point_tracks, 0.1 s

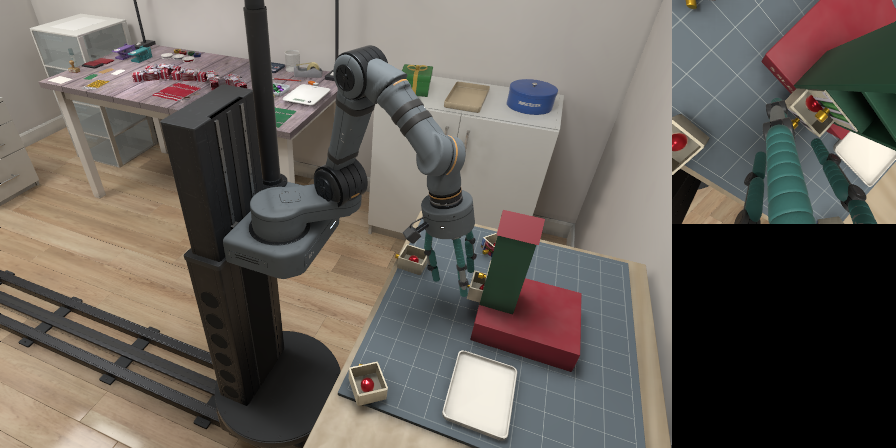R 264 117 1024, 23 83 51, 89 3 -46, 75. Base. Camera 804, 0 -79 -61
0: (449.6, 231.9, 0.962)
1: (434.1, 274.8, 1.045)
2: (478.0, 278.5, 1.002)
base: (0.000, 0.000, 0.000)

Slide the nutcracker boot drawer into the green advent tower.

0: (446.3, 233.9, 0.969)
1: (442.7, 278.0, 1.041)
2: (467.9, 279.2, 1.014)
